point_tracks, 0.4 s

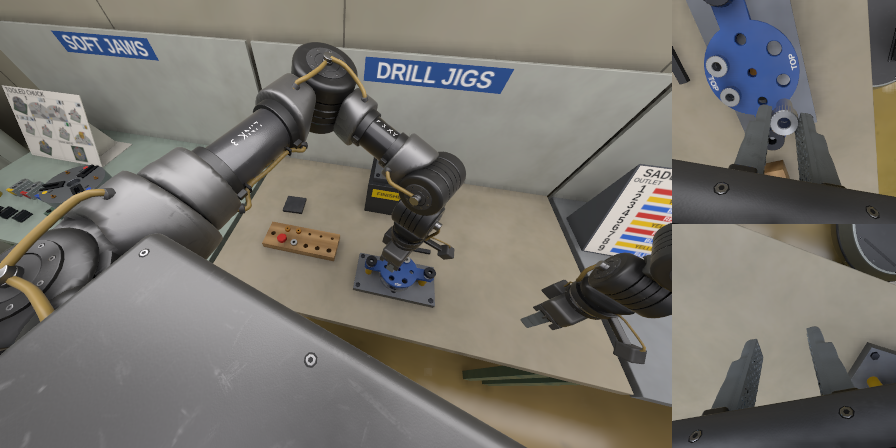R 457 214 509, 1 59 81, -95 26 -18, 40. L 154 103 591, 0 59 81, -66 61 -44, 23. Base. Head 28 54. Camera 708, 0 -59 -81
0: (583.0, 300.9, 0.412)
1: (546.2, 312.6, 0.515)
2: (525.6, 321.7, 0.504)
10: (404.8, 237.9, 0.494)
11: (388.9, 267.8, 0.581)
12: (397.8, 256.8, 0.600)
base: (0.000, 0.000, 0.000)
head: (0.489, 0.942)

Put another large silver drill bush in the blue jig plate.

0: (582.5, 300.5, 0.413)
1: (545.9, 312.4, 0.515)
2: (525.3, 321.4, 0.504)
10: (404.3, 249.4, 0.525)
11: (391.8, 273.3, 0.618)
12: (395.9, 268.2, 0.627)
